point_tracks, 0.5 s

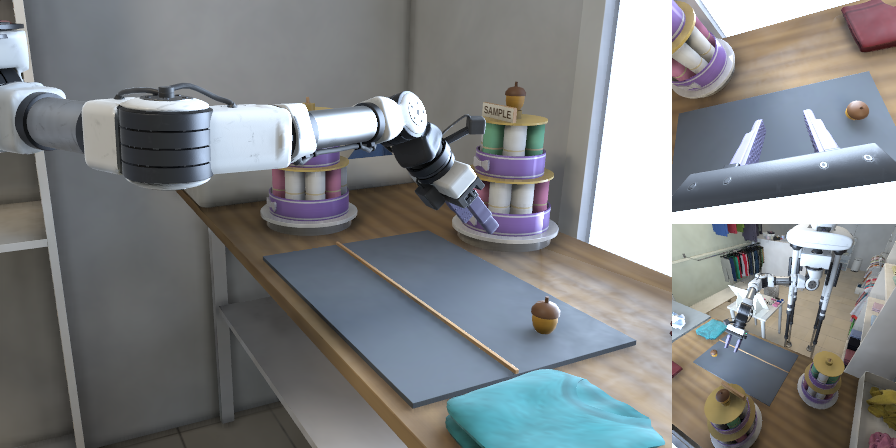R 221 -8 1025, 60 62 50, 43 27 -86, 54. Base. Camera 449, 0 -95 -31
0: (435.4, 167.2, 0.965)
1: (461.6, 212.1, 1.057)
2: (490.6, 224.6, 0.993)
base: (0.000, 0.000, 0.000)

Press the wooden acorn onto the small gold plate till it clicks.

0: (491.8, 214.2, 0.888)
1: (515.0, 258.2, 0.980)
2: (550.1, 275.0, 0.916)
